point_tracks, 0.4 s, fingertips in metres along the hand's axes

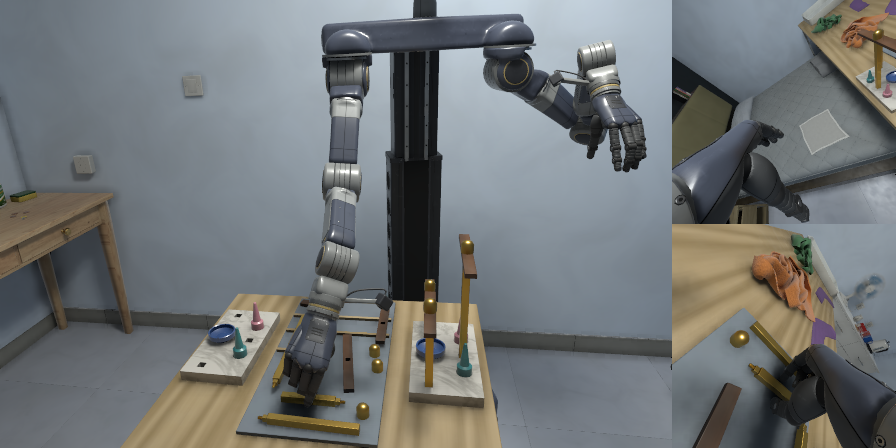R -45 302 863, -19 91 38, -20 34 -92, 15, tips 15 26 125, 16 67 126, 6 43 75, -10 40 66, -22 39 60. L 588 -141 1052, 5 94 34, -4 -34 94, 96, tips 15 12 123, 21 -106 124, 4 -106 125, -13 -107 122, -28 -104 102. Base. Camera 605, -5 -94 -34
0: (322.0, 336.6, 0.818)
1: (312.3, 384.8, 0.879)
2: (307.6, 397.7, 0.847)
3 thumb: (0.015, 0.026, 0.125)
4 index: (0.016, 0.067, 0.126)
5 middle: (0.006, 0.043, 0.075)
6 ring: (-0.010, 0.040, 0.066)
7 little: (-0.022, 0.039, 0.060)
10: (612.1, 102.3, 1.011)
11: (589.9, 153.0, 1.107)
12: (620.0, 164.6, 0.998)
13 thumb: (0.015, 0.012, 0.123)
14 index: (0.021, -0.106, 0.124)
15 middle: (0.004, -0.106, 0.125)
16 ring: (-0.013, -0.107, 0.122)
17 little: (-0.028, -0.104, 0.102)
base: (0.000, 0.000, 0.000)

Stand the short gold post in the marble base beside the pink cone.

0: (322.4, 339.6, 0.819)
1: (312.7, 387.7, 0.881)
2: (308.1, 400.6, 0.849)
4 index: (0.015, 0.067, 0.126)
5 middle: (0.006, 0.044, 0.075)
7 little: (-0.021, 0.040, 0.060)
10: (612.0, 102.2, 1.011)
11: (589.9, 152.9, 1.107)
12: (619.9, 164.5, 0.998)
